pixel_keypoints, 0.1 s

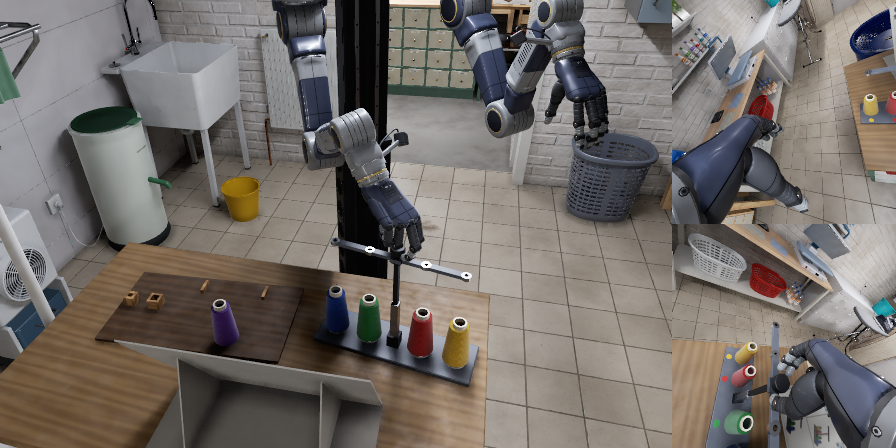R 120 44 994, 2 82 57, 64 42 -64, 36, tips 15 21 124, 23 72 125, 6 72 125, -10 41 65, -22 39 59. L 464 -190 1052, 3 82 57, -26 -54 80, 96, tips 15 12 123, 21 -106 124, 4 -106 125, -13 -107 122, -28 -104 102. Base. Camera 1756, -4 -82 -57

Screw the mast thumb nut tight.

R563453499546528492577538507t500500500i500500500m501501500r500500501l500500500 L740272500 B500500500
